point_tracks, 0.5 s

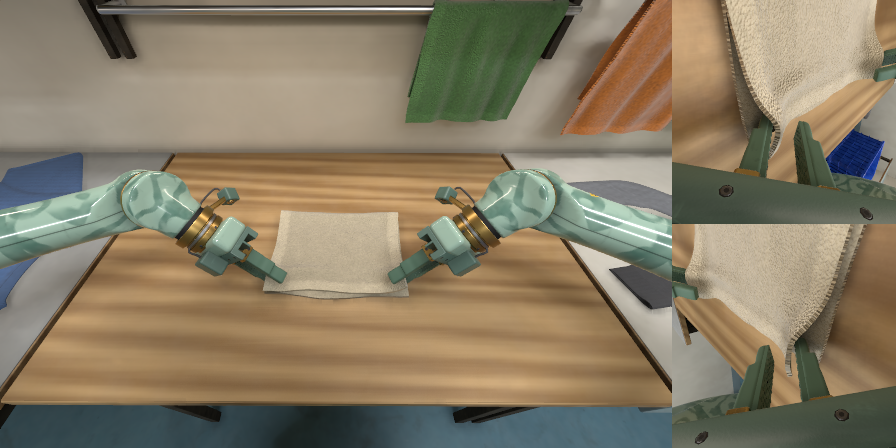R 109 87 443, -69 59 42, 64 23 74, 22. L -106 88 448, 70 58 42, 64 -24 -73, 22. Base. Head 0 48. Camera 426, 0 -67 -74
0: (464.3, 234.5, 0.393)
1: (394.1, 274.1, 0.428)
2: (405.5, 276.2, 0.459)
10: (209.3, 234.9, 0.397)
11: (278.7, 273.6, 0.433)
12: (267.1, 276.0, 0.463)
base: (0.000, 0.000, 0.000)
head: (0.000, 0.838)

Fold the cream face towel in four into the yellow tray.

0: (487.9, 232.6, 0.391)
1: (415.5, 272.4, 0.426)
2: (425.4, 274.7, 0.456)
10: (185.4, 233.9, 0.394)
11: (257.4, 272.9, 0.429)
12: (247.1, 275.4, 0.460)
